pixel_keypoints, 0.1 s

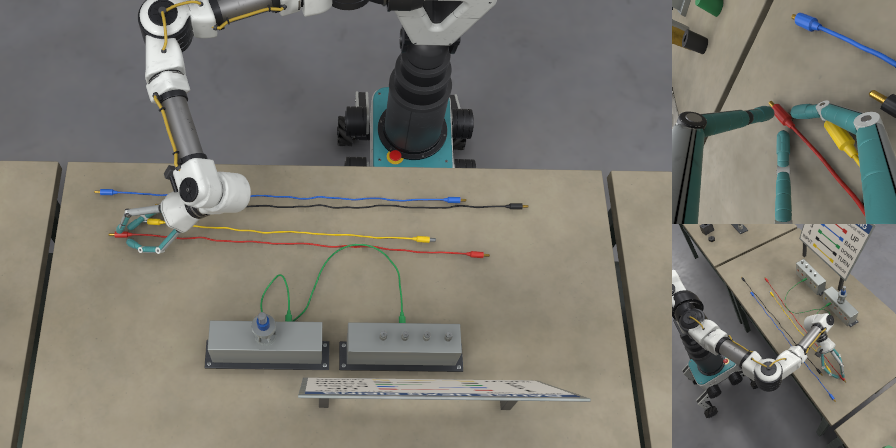R -442 19 1850, -78 28 56, 62 33 71, 23, tips 0 -19 199, 16 6 199, -16 8 200. Base. Camera 1703, 2 -43 -90

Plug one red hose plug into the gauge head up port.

R331488501284507500302517502t500500500i501505501m500501500 B500500500
